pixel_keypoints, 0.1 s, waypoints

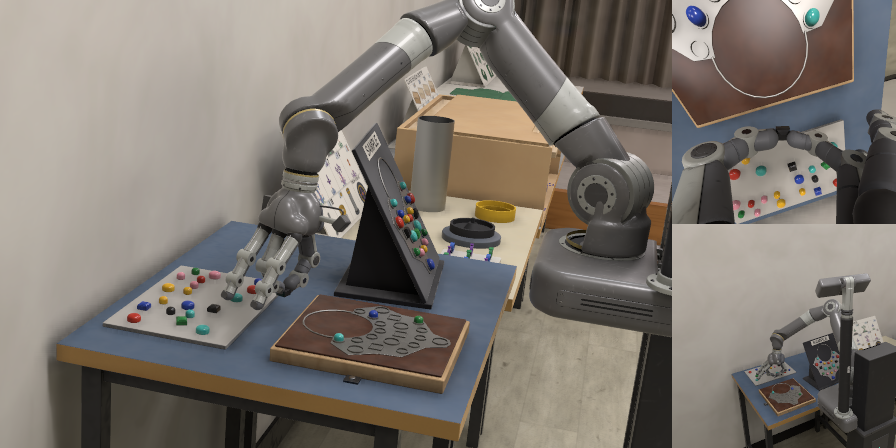R -90 112 1727, -16 97 17, -53 6 -84, 10, tips 0 -19 158, 30 111 167, 0 14 160, -30 110 168. Camera 1525, 8 -95 -29

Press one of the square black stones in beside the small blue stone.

R536502507528603504525606508t500501499i500500500m500498499r500500500
